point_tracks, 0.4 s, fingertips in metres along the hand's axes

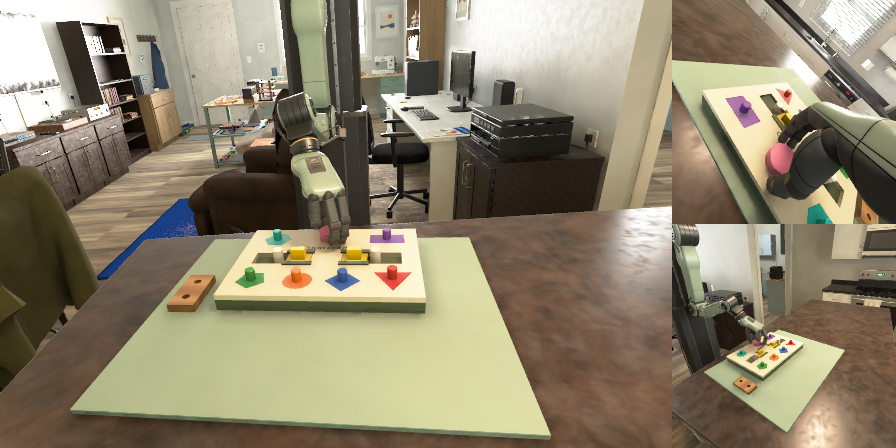R -11 12 853, 7 91 41, 33 37 -87, 57, tips 19 18 149, 30 94 150, 8 94 150, -14 49 79. Base. Camera 426, -7 -91 -41
0: (325.6, 174.6, 0.804)
1: (324.4, 222.1, 0.887)
2: (336.0, 236.0, 0.819)
3 thumb: (0.019, 0.018, 0.149)
4 index: (0.030, 0.094, 0.150)
5 middle: (0.008, 0.094, 0.150)
6 ring: (-0.014, 0.049, 0.079)
base: (0.000, 0.000, 0.000)

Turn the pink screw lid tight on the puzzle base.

0: (325.5, 174.9, 0.802)
1: (316.3, 224.9, 0.876)
2: (344.0, 233.3, 0.829)
3 thumb: (0.019, 0.017, 0.149)
5 middle: (0.008, 0.095, 0.150)
6 ring: (-0.014, 0.049, 0.080)
